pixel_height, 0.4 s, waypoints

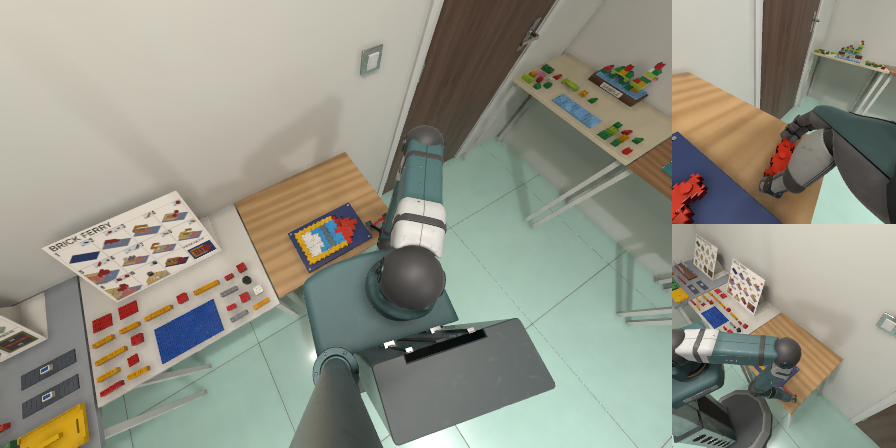R 186 973 458, -35 86 38, 75 1 67, 66, tips 15 7 124, 21 88 125, 4 87 125. Base. Camera 994, 0 91 42, 100 0 0

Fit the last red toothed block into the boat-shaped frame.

R377221023474439454494t500503500i500497500m500497500 B500500500
